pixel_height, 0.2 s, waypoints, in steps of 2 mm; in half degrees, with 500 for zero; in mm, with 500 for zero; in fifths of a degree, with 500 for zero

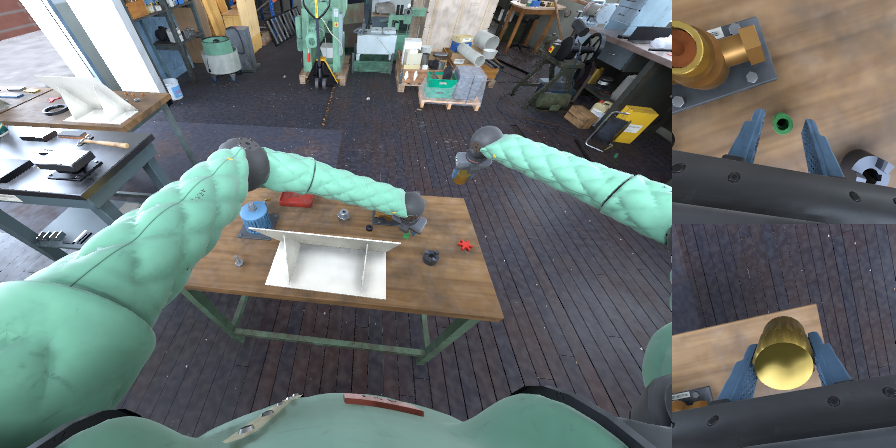R 502 609 779, 12 93 35, 99 -8 -11, 53. L 279 737 602, 23 93 30, 79 0 -61, 42. Head -3 49. Camera 1635, 0 76 65, 100 1 0

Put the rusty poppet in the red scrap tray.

R462174514500500500489 L409222468500499500500
